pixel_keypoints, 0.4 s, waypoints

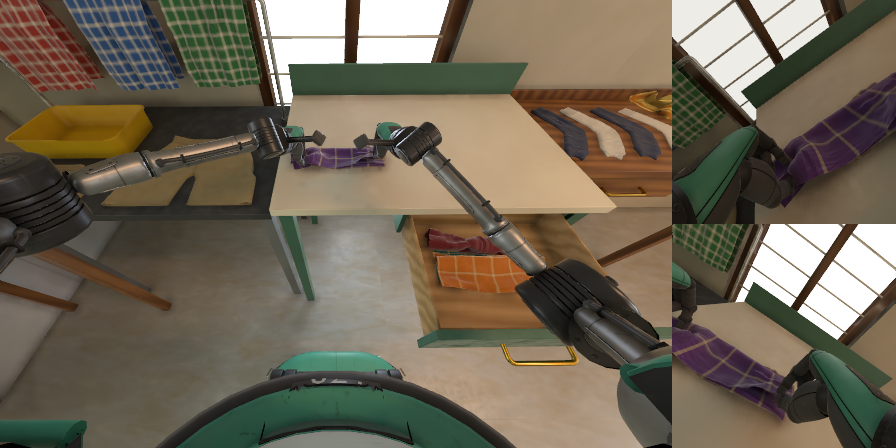R 113 -196 628, -11 27 96, -3 -96 27, 0, tips 14 43 123, 16 53 124, 6 45 63, -10 43 56, -22 42 51. L -99 -197 664, 11 36 93, -5 93 -36, 8, tips 15 -31 124, 15 -64 126, 6 -44 73, -10 -41 65, -22 -39 59. Base. Head 0 48. Camera 1296, 0 -58 -82

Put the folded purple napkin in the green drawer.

R554350501t502512495i502487494m500499501r500500500l500500500 L454357498464413493466393504t499518501i500496500m500500501r500501501l500500500 B500500500
